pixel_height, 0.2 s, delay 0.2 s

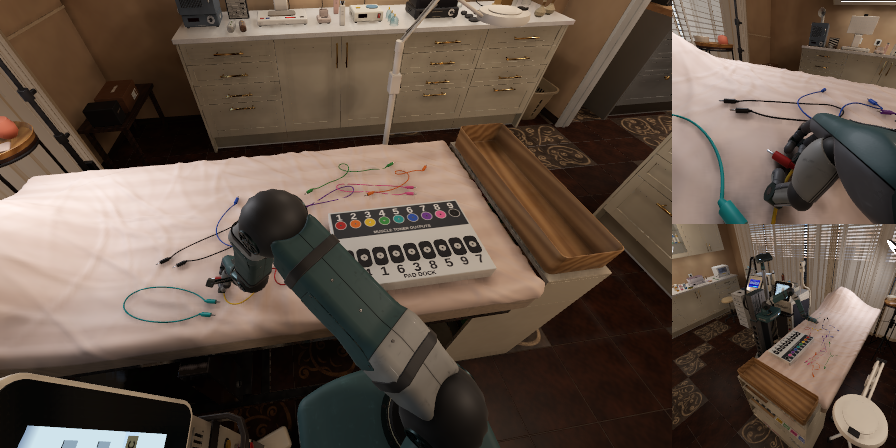R -356 800 465, -56 82 -12, -20 0 98, 16, tips 17 25 107, 17 69 108, 6 43 75. Base. Head -12 49. Camera 798, 0 75 66, 100 0 0

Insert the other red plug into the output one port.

R220280000500500500492t500505500i500495500m500500500 B500500500
